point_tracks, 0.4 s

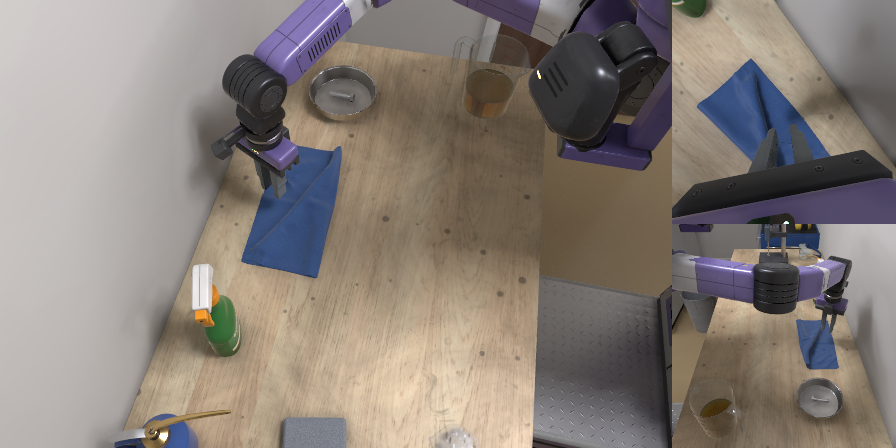R -119 -72 1073, 1 52 86, -77 -54 34, 22. Camera 950, -1 -52 -86
0: (264.9, 145.0, 0.970)
1: (280.5, 190.8, 1.066)
2: (264.4, 179.5, 1.080)

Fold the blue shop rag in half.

0: (278.5, 130.3, 1.007)
1: (294.4, 173.1, 1.106)
2: (274.5, 167.8, 1.113)
